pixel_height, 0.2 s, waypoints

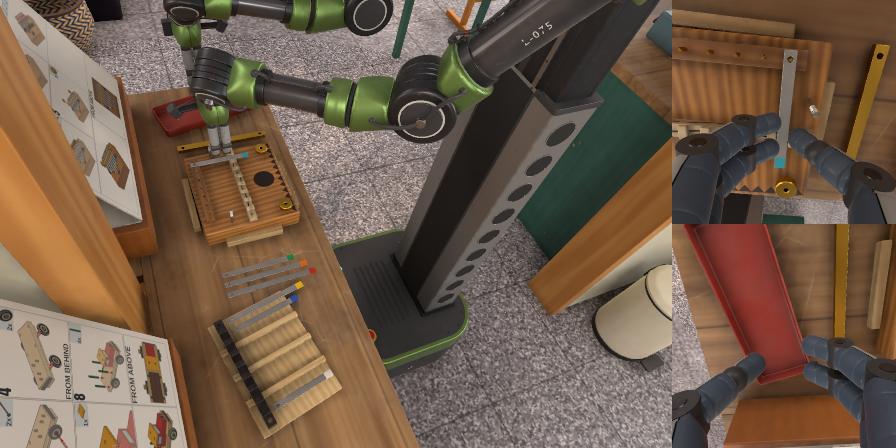R -246 662 871, 1 100 0, 38 0 -93, 28, tips 0 -23 145, 12 22 147, -12 22 147. L -170 705 696, 0 100 0, -38 0 93, 6, tips 0 12 146, 12 -11 146, -12 -10 147. Base. Camera 808, 10 81 58, 99 -12 0

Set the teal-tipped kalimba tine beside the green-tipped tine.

R193072146500500500501t500500500i500500500m500501500 L217145100500500500501t500500500i500500500m500499500 B500500500
